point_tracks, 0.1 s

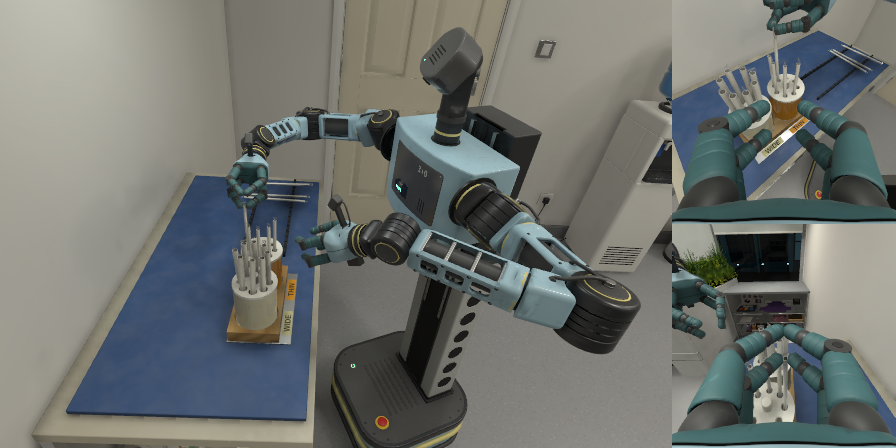R -202 -59 918, 0 70 -71, -100 -4 -4, 0, tips 18 -7 131, 19 7 130, -19 11 131, -19 -8 132. L -50 40 851, -68 7 73, 65 -41 64, 27, tips 19 21 131, 19 -22 131, -19 -22 131, -19 22 131. Base. Camera 795, 7 -81 -58
0: (251.5, 164.1, 1.004)
1: (248.3, 196.7, 0.919)
2: (239.3, 196.3, 0.918)
3: (0.018, -0.007, 0.131)
4: (0.019, 0.007, 0.130)
5: (-0.019, 0.011, 0.131)
6: (-0.019, -0.008, 0.132)
10: (352.0, 240.1, 0.763)
11: (318.2, 237.4, 0.866)
12: (302.5, 247.4, 0.836)
13: (0.019, 0.021, 0.131)
14: (0.019, -0.022, 0.131)
15: (-0.019, -0.022, 0.131)
16: (-0.019, 0.022, 0.131)
base: (0.000, 0.000, 0.000)

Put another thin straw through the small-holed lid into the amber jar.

0: (252.0, 175.4, 1.022)
1: (249.0, 208.5, 0.937)
2: (240.0, 208.1, 0.937)
3: (0.019, -0.005, 0.130)
4: (0.019, 0.004, 0.129)
5: (-0.019, 0.007, 0.130)
6: (-0.019, -0.003, 0.129)
10: (352.0, 240.2, 0.763)
11: (318.1, 237.5, 0.866)
12: (302.5, 247.5, 0.836)
14: (0.019, -0.023, 0.131)
